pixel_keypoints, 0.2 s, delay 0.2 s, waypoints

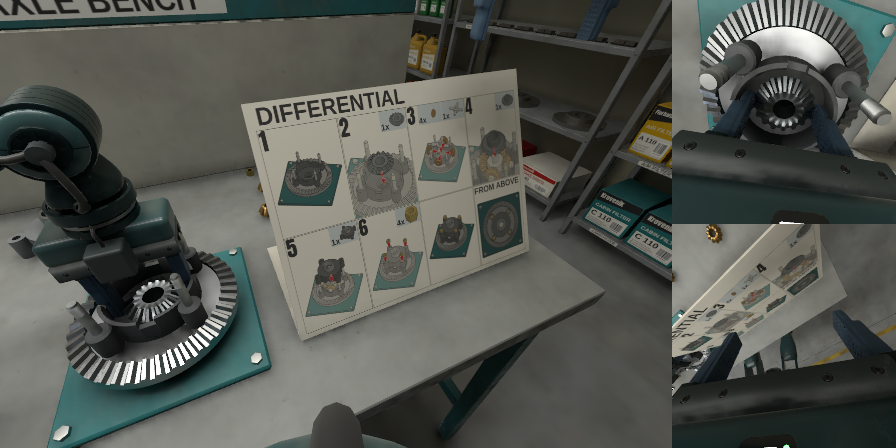R 217 -214 322, 0 77 64, 100 0 0, 110. L -229 88 370, 0 77 64, 92 -25 31, 68. Base. Camera 374, 0 -77 -64

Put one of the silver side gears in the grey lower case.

R759072500 L270493502357587503275623500 B501500499
